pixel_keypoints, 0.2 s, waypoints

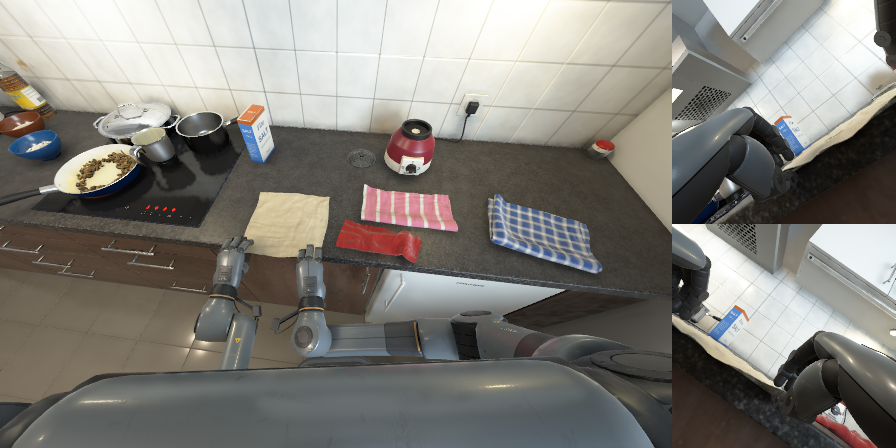R -82 94 660, -4 -34 94, -1 -94 -34, 6, tips 18 37 122, 24 57 124, 6 60 124, -14 58 121. L -261 71 679, 3 -35 94, -2 94 35, 13, tips 17 -31 123, 25 -61 125, 6 -61 124, -14 -60 121. Base. Head -2 55. Camera 1511, 0 -57 -82

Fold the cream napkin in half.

R467583495471552494471543498t499498501i500498501m500496501r500497500 L394566498413539496411528500t500497500i500504500m500504499r500505500 B500500500
